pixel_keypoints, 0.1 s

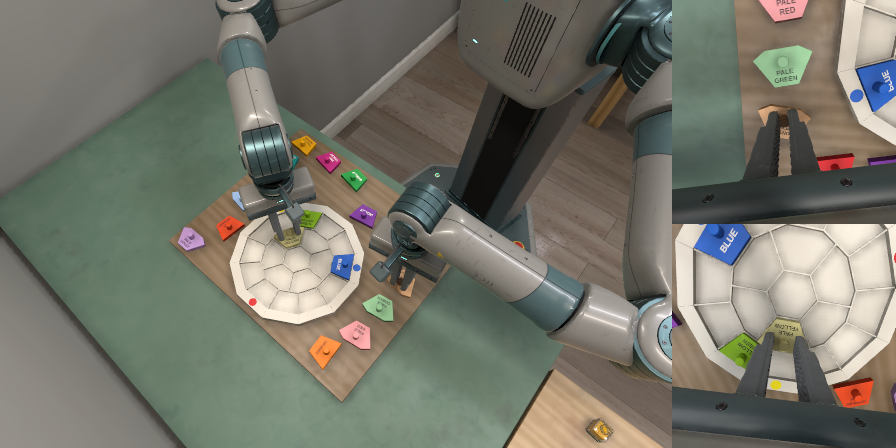R -100 14 879, 4 49 87, -94 32 -14, 25. L 127 112 826, 3 49 87, -85 -45 28, 12. Base. Camera 808, -3 -50 -87

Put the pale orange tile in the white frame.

R443464503463504503441516502 L570544500558579498567587502 B500500500
